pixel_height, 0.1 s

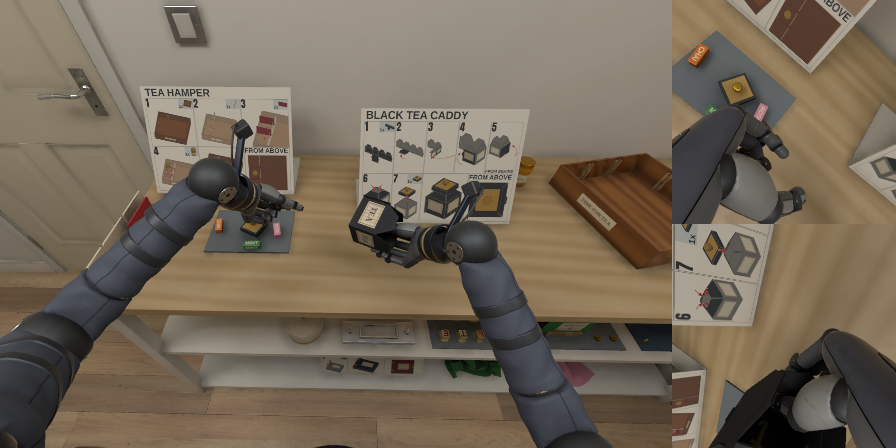R 87 489 430, -83 21 52, 39 88 27, 0, tips 15 42 124, 20 53 125, 5 51 125, -12 49 122, -28 50 110. L -98 471 479, 76 60 23, 61 -56 -57, 20, tips 15 -23 125, 15 -72 126, 6 -44 74, -10 -40 66, -21 -39 60. Camera 640, 0 74 67, 100 0 0

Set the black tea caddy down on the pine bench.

R363225158513474486500t500528486i499476487m500494497r501495498l500501500 L267210149506477516499t500499500i500500500m500500500r500500500l500500500
